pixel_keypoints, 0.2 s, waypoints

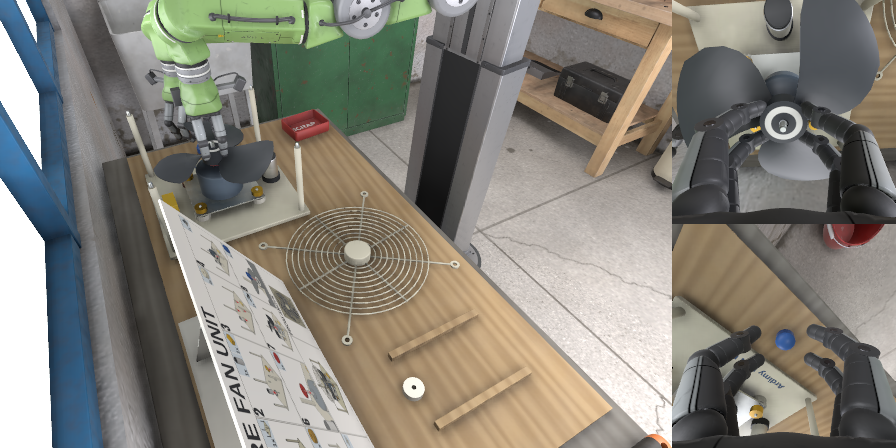R -363 -239 1052, -1 72 69, 30 -66 69, 49, tips 18 -32 147, 18 33 147, -18 32 146, -18 -32 146. L -257 -162 867, 0 72 70, 39 64 -66, 35, tips 19 24 146, 18 -26 146, -18 -24 146, -18 25 146. Base. Camera 630, 1 -72 -69

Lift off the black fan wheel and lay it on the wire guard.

R345290500t500501500i500500500m500500500r500500500 L360280475376372482372358472t500482494i500525491m500523492r500476491 B500500500
